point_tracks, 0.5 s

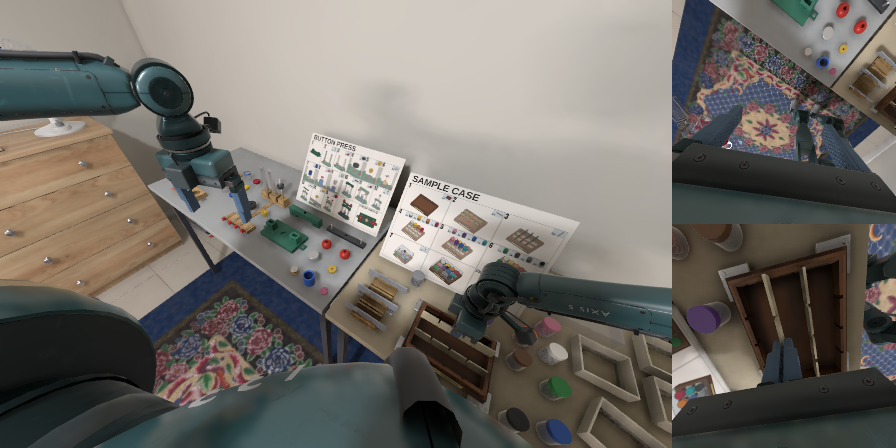R 297 262 551, 0 74 68, -58 55 -60, 2. L -230 -27 439, 0 73 68, 96 19 -20, 110. Base. Head 16 43. Camera 1406, 0 -73 -68
0: (476.9, 305.8, 0.470)
1: (457.1, 325.8, 0.557)
2: (454.8, 333.3, 0.544)
10: (190.9, 150.7, 0.357)
11: (246.9, 215.1, 0.426)
12: (190.1, 203.5, 0.452)
base: (0.000, 0.000, 0.000)
head: (0.281, 0.746)

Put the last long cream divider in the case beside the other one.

0: (476.2, 307.1, 0.473)
1: (456.6, 327.1, 0.561)
2: (454.4, 333.9, 0.549)
